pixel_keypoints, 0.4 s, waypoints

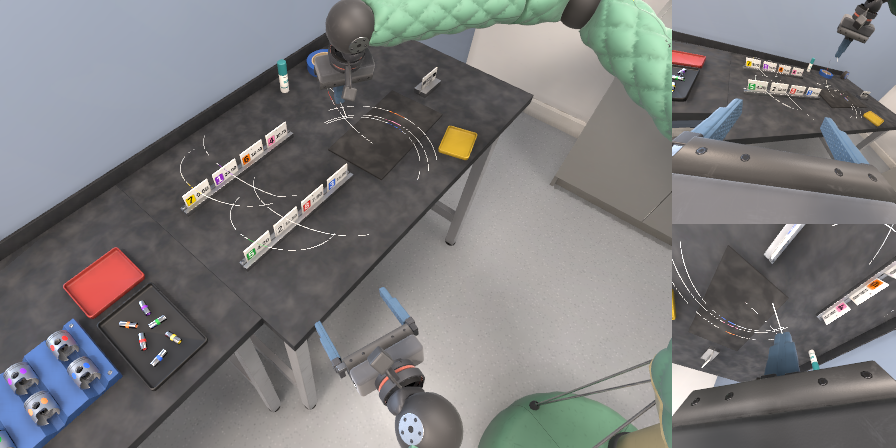R 8 -279 955, -8 31 95, -95 25 -17, 0. L 29 146 714, -44 -59 67, 88 -43 20, 110. Camera 826, -1 -57 -82

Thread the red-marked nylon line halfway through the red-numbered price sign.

R482320532480364527472368525 L555720501
